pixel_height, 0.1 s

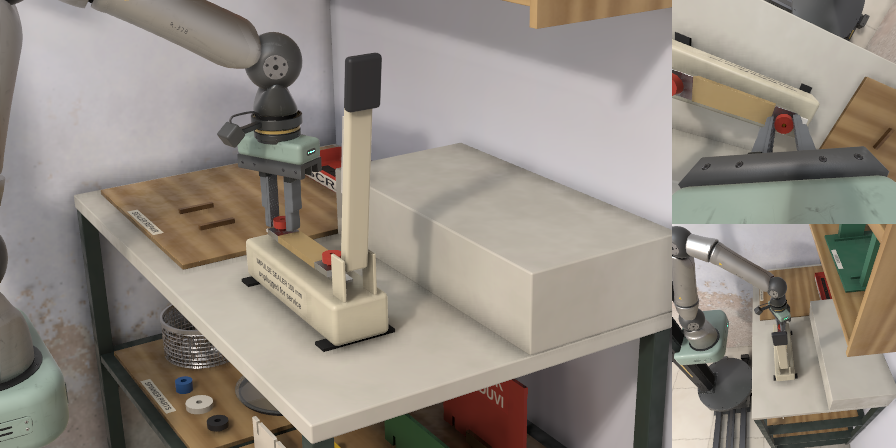R -97 546 1463, 0 100 0, -81 0 59, 26. Base. Camera 645, -1 36 93, 100 4 0

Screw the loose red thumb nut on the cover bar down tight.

R282218098500487500515
